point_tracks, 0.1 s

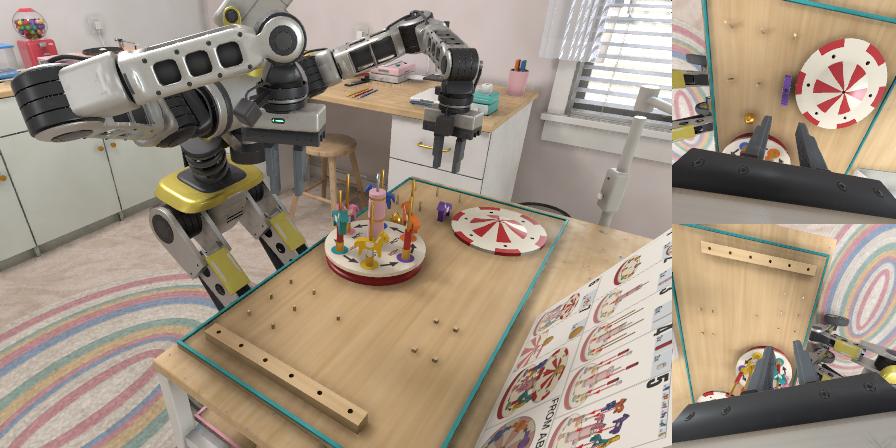R -73 -58 678, -1 87 50, -98 -11 18, 26. L 240 -129 979, -1 87 49, 77 32 -55, 34. Base. Camera 527, 0 -87 -50
0: (282.2, 105.0, 0.619)
1: (301.1, 186.0, 0.674)
2: (271.7, 183.1, 0.682)
10: (453.0, 108.9, 0.920)
11: (457.0, 166.9, 0.964)
12: (434.3, 160.7, 0.994)
base: (0.000, 0.000, 0.000)

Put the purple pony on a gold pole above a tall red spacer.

0: (282.4, 105.0, 0.619)
1: (301.3, 186.0, 0.674)
2: (271.9, 183.1, 0.682)
10: (453.2, 128.4, 0.950)
11: (457.0, 183.4, 0.996)
12: (434.5, 177.2, 1.024)
